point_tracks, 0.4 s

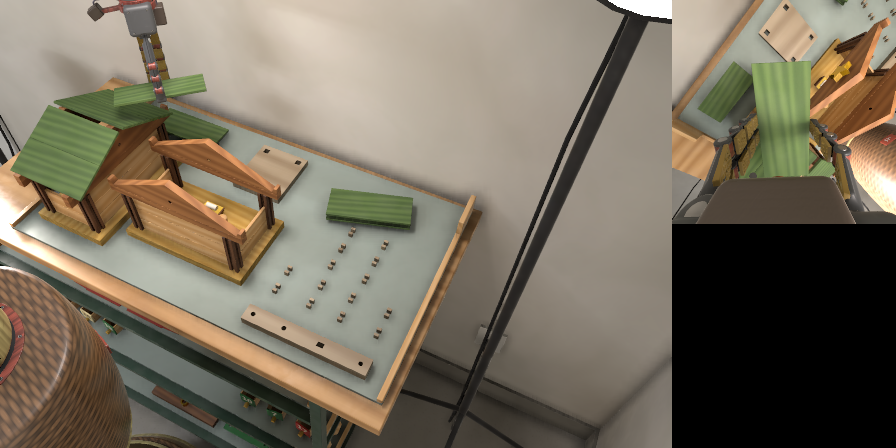R -375 -295 1223, 5 77 64, 28 60 -75, 79. Base. Camera 1025, 0 -63 -77
0: (143.2, 28.2, 1.147)
1: (157.2, 74.5, 1.261)
2: (159.3, 94.1, 1.186)
base: (0.000, 0.000, 0.000)

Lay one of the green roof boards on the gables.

0: (123.1, 47.5, 1.085)
1: (140.2, 101.3, 1.185)
2: (159.5, 109.1, 1.123)
